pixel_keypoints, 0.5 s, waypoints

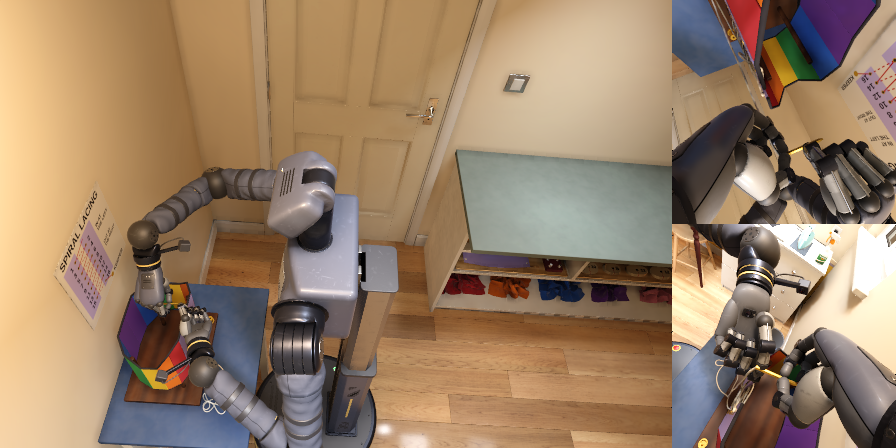R -450 220 1323, 9 54 84, -2 84 -54, 0, tips 18 37 107, 19 52 108, 7 44 64, -10 43 58, -22 41 52. L -418 208 1327, -36 -92 16, 12 -22 -97, 0, tips 18 -37 106, 19 -51 108, 7 -45 66, -10 -42 58, -22 -41 53. Base. Camera 1600, 7 -61 -79

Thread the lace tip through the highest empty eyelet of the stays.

R316591500334613502333627498t500495500i499510500m499500507r500498506l501497504 L359677500345613497346614503t500497498i501504498m500500501r499500500l500500500 B500500500
